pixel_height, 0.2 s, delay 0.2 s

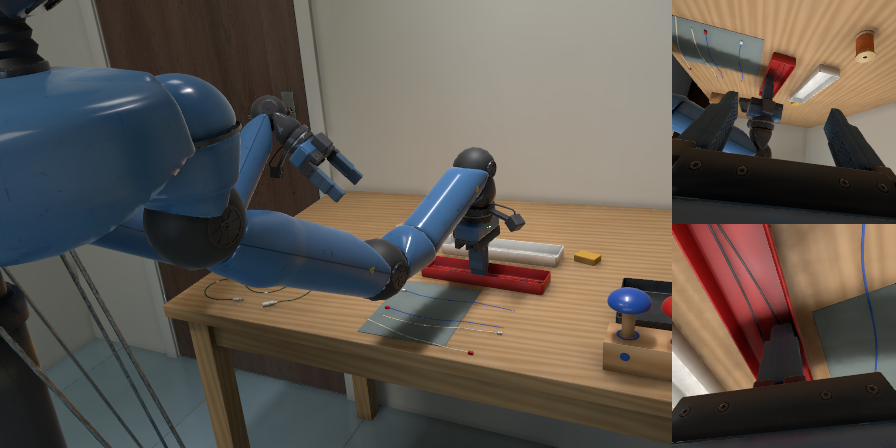R 218 580 1146, 0 100 0, -63 1 -78, 0. L -27 406 1280, 65 71 -26, 39 -2 92, 94. Camera 597, -4 36 93, 99 12 0

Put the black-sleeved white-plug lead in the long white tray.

R477258051514500488501 L345184190
